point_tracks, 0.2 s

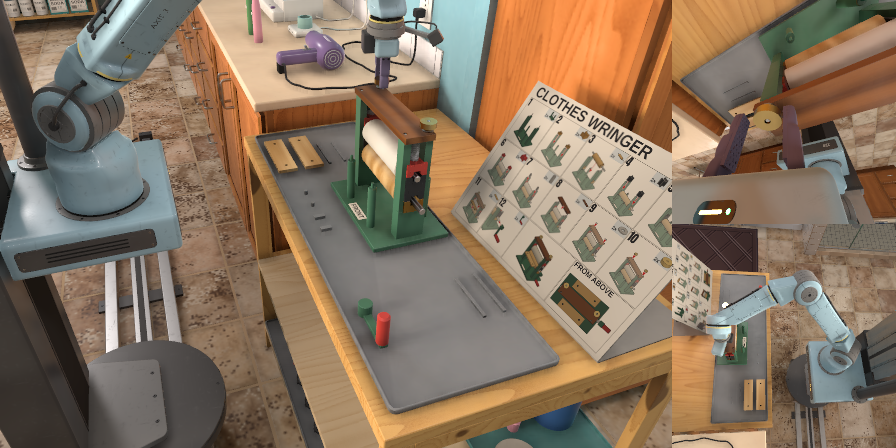R 92 -276 1056, 1 81 59, 11 59 -80, 41. Base. Camera 644, 1 -81 -58
0: (385.5, 15.3, 0.985)
1: (379.8, 73.7, 1.081)
2: (385.5, 85.7, 1.032)
base: (0.000, 0.000, 0.000)

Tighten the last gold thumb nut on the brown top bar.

0: (385.2, 15.3, 0.987)
1: (380.4, 75.4, 1.075)
2: (384.0, 83.6, 1.041)
